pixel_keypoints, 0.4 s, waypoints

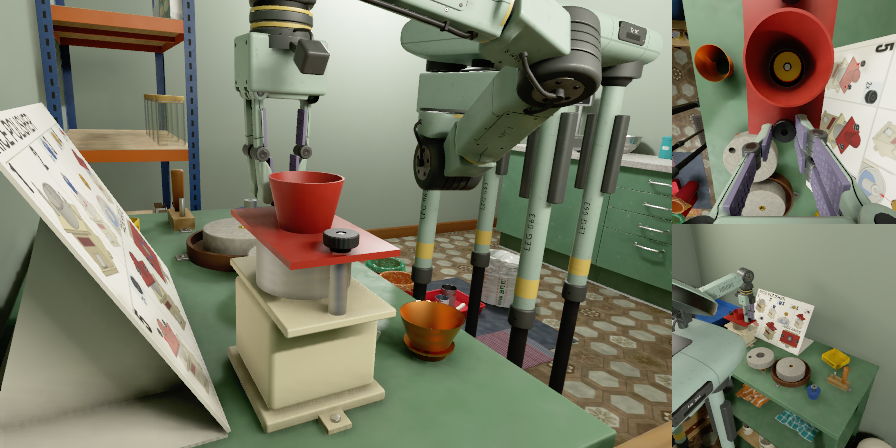R -62 -46 500, -5 96 26, -87 9 -48, 28. Base. Camera 1135, 5 -96 -26

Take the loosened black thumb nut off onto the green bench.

R444259498456430500428434497 B500500500
